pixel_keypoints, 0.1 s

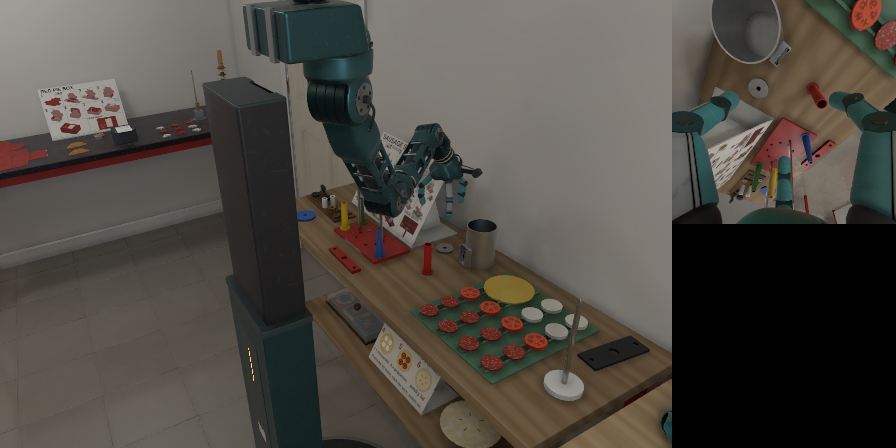R 323 -59 1596, 4 87 49, -86 28 -42, 115, tips 0 -66 153, 57 33 152, -57 33 152. Base. Camera 906, -5 -89 -46

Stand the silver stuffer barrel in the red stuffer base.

R626415499643462495603478500t500500500i500500500m500500500 B500500500
